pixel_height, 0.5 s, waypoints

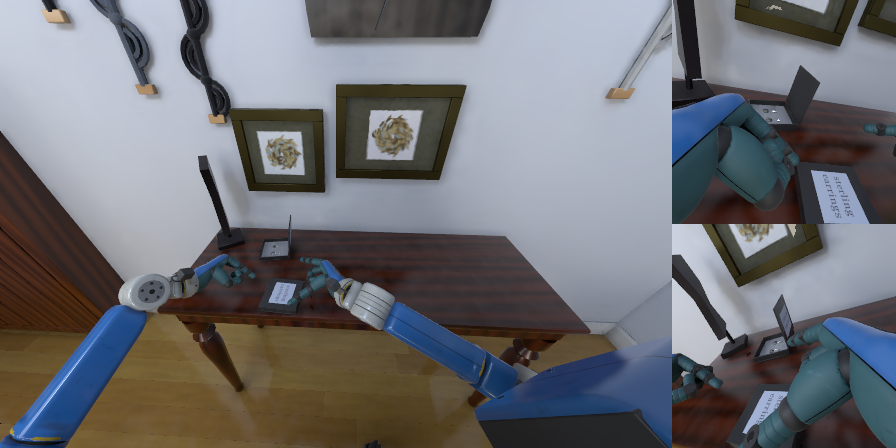R -99 463 395, -91 40 8, 9 0 100, 92, tips 21 -27 116, 22 117 119, 6 44 74. L -233 473 417, 81 57 13, 15 0 -99, 0, tips 21 -44 81, 18 -48 125, 6 -43 74. Base. Head -16 35. Camera 550, 0 58 81, 100 0 0

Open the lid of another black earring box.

R299291037500501500501t500500500i499501500m500500500 L252285044500501500500t500500500i500500500m500500501 B500500500
